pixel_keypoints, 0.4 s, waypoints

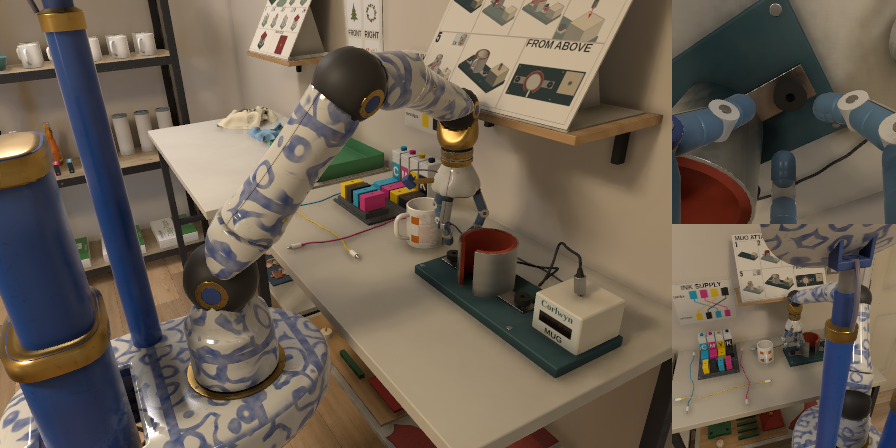R 239 16 1027, 8 89 45, 54 -42 73, 43, tips 0 -29 146, 26 15 147, -26 14 146. Base. Camera 561, -6 -90 -43

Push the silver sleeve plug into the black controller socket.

R635393410633495416636473420t500500500i500500500m500500500
